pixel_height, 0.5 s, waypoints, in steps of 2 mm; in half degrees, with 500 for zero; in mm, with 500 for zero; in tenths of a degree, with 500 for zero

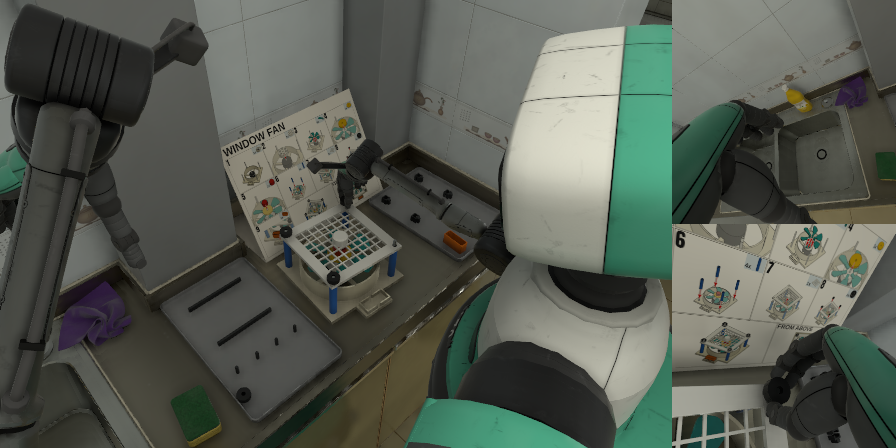R 29 810 951, -2 100 0, -12 0 99, 20, tips 14 28 124, 24 64 125, 6 63 125, -10 40 58, -21 40 52. L -228 332 339, 0 100 0, 87 0 -49, 96, tips 15 12 123, 21 -106 124, 4 -106 125, -13 -107 122, -28 -104 102. Base. Camera 1719, 0 69 73, 100 -1 0

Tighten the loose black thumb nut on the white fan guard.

R345198454499606500485t504514496i499493498m500495498r500500499l500500500 L087232694500500500500 B500500500
